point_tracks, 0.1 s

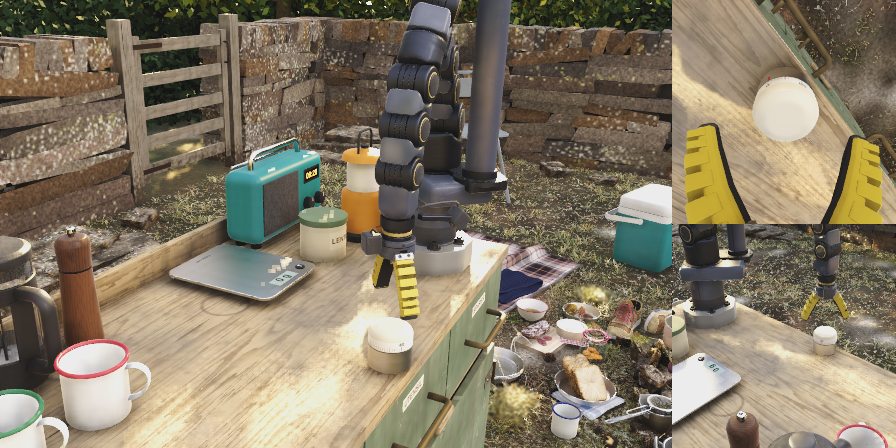R 79 98 904, -1 94 34, 29 32 -90, 72. Camera 500, 1 -94 -34
0: (396.8, 211.1, 0.864)
1: (381.4, 281.3, 0.946)
2: (406.5, 309.8, 0.863)

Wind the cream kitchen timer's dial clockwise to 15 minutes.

0: (398.0, 215.6, 0.866)
1: (382.9, 285.6, 0.947)
2: (407.8, 313.9, 0.866)
